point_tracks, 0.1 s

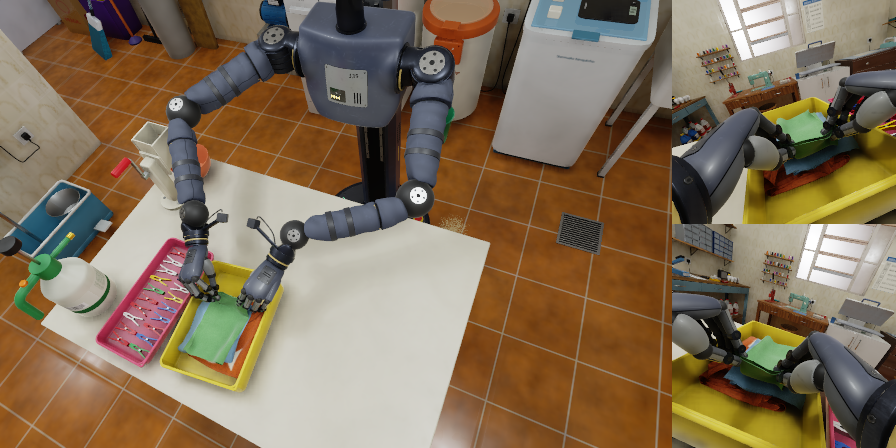R -315 186 1029, 42 83 38, -32 53 -79, 0, tips 12 43 124, 23 51 126, 3 52 127, -12 46 121, -28 49 110. L -234 200 1008, -44 65 62, 32 -53 78, 0, tips 20 -42 124, 24 -54 127, 5 -42 123, -12 -45 121, -27 -49 110. Base. Camera 1879, -12 -53 -84
0: (188.8, 257.7, 0.983)
1: (216.6, 291.5, 1.037)
2: (212.3, 296.6, 1.021)
3: (0.012, 0.043, 0.124)
4: (0.023, 0.051, 0.126)
5: (0.003, 0.052, 0.127)
6: (-0.012, 0.046, 0.121)
7: (-0.028, 0.049, 0.110)
10: (258.8, 274.5, 0.934)
11: (245.5, 298.4, 1.016)
12: (241.6, 303.7, 1.000)
13: (0.020, -0.042, 0.124)
14: (0.024, -0.054, 0.127)
15: (0.005, -0.042, 0.123)
16: (-0.012, -0.045, 0.121)
17: (-0.027, -0.049, 0.110)
base: (0.000, 0.000, 0.000)

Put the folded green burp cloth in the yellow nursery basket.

0: (189.0, 257.2, 0.984)
1: (216.9, 290.9, 1.038)
2: (212.6, 296.0, 1.022)
3: (0.016, 0.058, 0.118)
4: (0.020, 0.039, 0.121)
5: (0.004, 0.044, 0.123)
6: (-0.012, 0.047, 0.121)
7: (-0.028, 0.050, 0.110)
10: (259.0, 273.8, 0.934)
11: (245.7, 297.8, 1.016)
12: (241.8, 303.1, 1.001)
13: (0.017, -0.056, 0.118)
14: (0.020, -0.040, 0.121)
15: (0.005, -0.043, 0.123)
16: (-0.012, -0.046, 0.121)
17: (-0.027, -0.050, 0.110)
